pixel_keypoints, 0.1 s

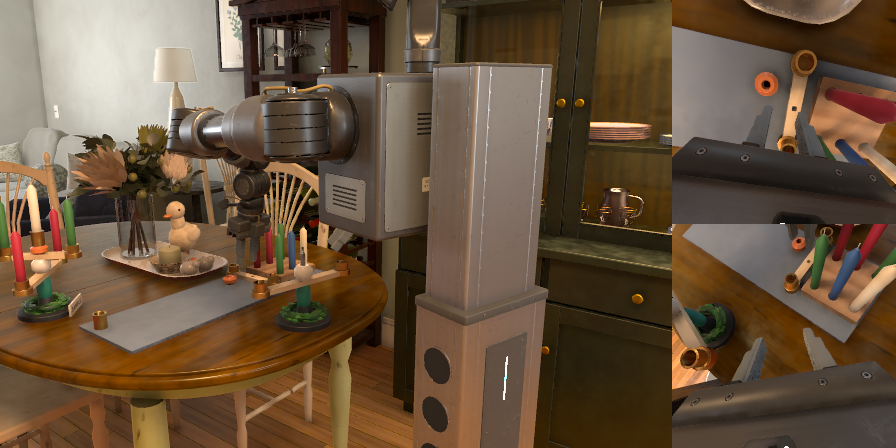R -4 50 1496, -63 77 7, -18 -23 96, 53. L -239 92 1536, -12 93 35, 64 -20 74, 34. Base. Camera 525, 0 -97 -23

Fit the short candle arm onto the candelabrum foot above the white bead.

R526474499500533499495522499 L418492516423551513409558512 B500500500
